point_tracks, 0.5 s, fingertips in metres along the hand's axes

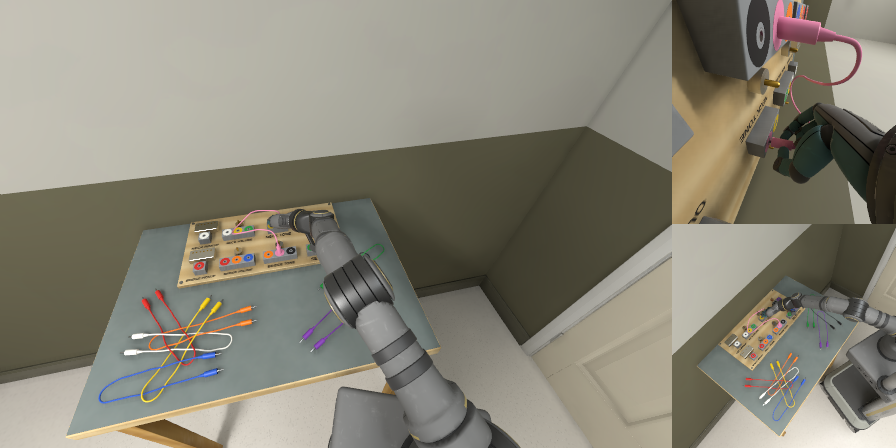R -174 -14 866, -18 -15 97, -98 -1 -18, 0, tips 10 29 89, 16 47 91, 5 37 53. Base. Camera 655, 0 -70 -71
0: (279.1, 224.1, 0.750)
1: (283.0, 218.5, 0.868)
2: (276.5, 218.4, 0.865)
3 thumb: (0.010, 0.029, 0.089)
4 index: (0.016, 0.047, 0.091)
5 middle: (0.005, 0.037, 0.053)
base: (0.000, 0.000, 0.000)

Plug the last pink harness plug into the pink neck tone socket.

0: (280.1, 226.1, 0.756)
1: (284.1, 220.6, 0.875)
2: (277.7, 220.4, 0.871)
3 thumb: (0.017, 0.050, 0.076)
4 index: (0.021, 0.026, 0.075)
5 middle: (0.005, 0.038, 0.052)
